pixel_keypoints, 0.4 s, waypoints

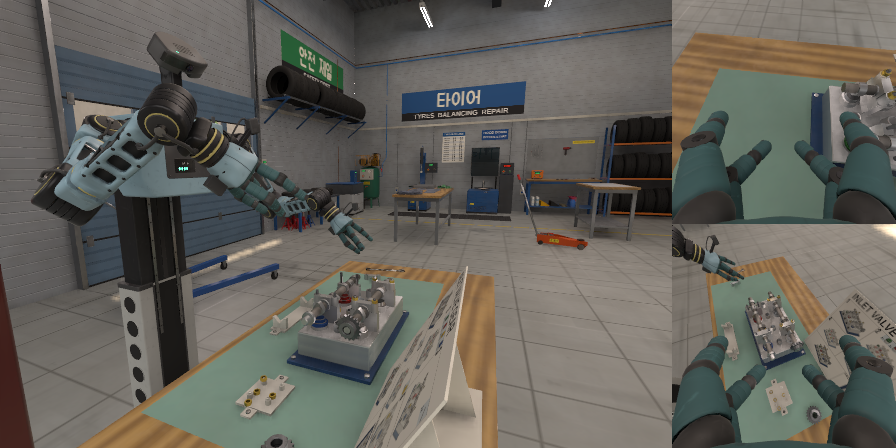R -113 -42 626, 57 52 63, 69 11 -72, 112, tips 19 -66 131, 19 66 131, -19 29 131, -19 -29 131. L 89 74 1166, 68 73 -9, -30 16 -94, 112, tips 19 66 131, 19 -66 131, -19 -22 132, -19 20 131. Base. Camera 463, -1 -99 -17

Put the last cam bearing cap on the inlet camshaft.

R388403501421461498458468504m500500500r500500500 L514512628532551639537538627t500500499i500500500m500500500r500500500 B500500500
